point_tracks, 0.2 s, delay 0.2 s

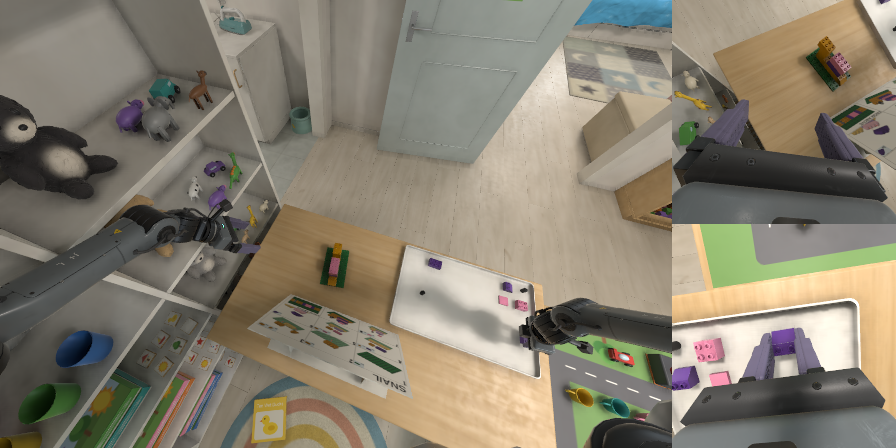R 651 391 757, 32 56 77, -30 83 -48, 31. L -283 42 731, 49 18 85, 53 72 -45, 94. Base. Camera 890, 0 -50 -87
0: (541.5, 332.1, 0.665)
1: (526.7, 330.7, 0.769)
2: (528.4, 346.8, 0.745)
10: (213.1, 230.3, 0.629)
11: (254.6, 249.3, 0.705)
12: (242.3, 223.2, 0.757)
base: (0.000, 0.000, 0.000)

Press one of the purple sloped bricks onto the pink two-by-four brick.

0: (527.9, 322.7, 0.633)
1: (513.9, 325.1, 0.733)
2: (515.5, 331.8, 0.723)
10: (213.4, 230.4, 0.629)
11: (254.8, 249.3, 0.705)
12: (242.5, 223.3, 0.757)
